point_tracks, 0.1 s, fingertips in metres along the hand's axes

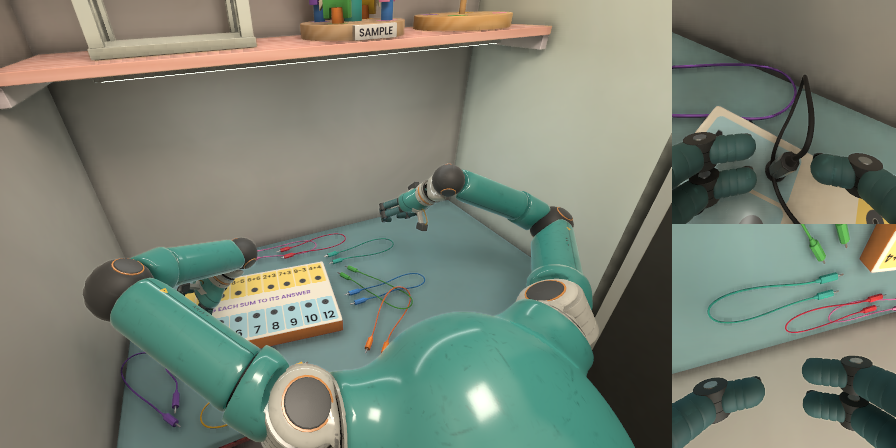R 159 -20 999, -41 34 85, -90 1 -44, 22, tips 0 -20 129, 12 19 131, -12 19 131. L -378 234 848, -69 71 16, -55 -65 53, 33, tips 0 25 129, 12 -25 130, -12 -24 130. Base. Camera 716, -4 -84 -54
0: (416.8, 199.1, 0.897)
1: (397.3, 215.8, 1.008)
2: (384.9, 215.8, 0.990)
3 thumb: (0.000, -0.020, 0.129)
4 index: (0.012, 0.019, 0.131)
5 middle: (-0.012, 0.019, 0.131)
10: (209.3, 286.2, 0.829)
11: (174.5, 311.8, 0.862)
12: (181.3, 329.1, 0.834)
13 thumb: (0.000, 0.025, 0.129)
14 index: (0.012, -0.025, 0.130)
15 middle: (-0.012, -0.024, 0.130)
base: (0.000, 0.000, 0.000)

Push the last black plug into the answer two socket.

10: (202.2, 284.0, 0.825)
11: (174.9, 313.7, 0.866)
12: (181.4, 328.0, 0.841)
13 thumb: (0.000, 0.023, 0.129)
14 index: (0.012, -0.020, 0.130)
15 middle: (-0.012, -0.019, 0.130)
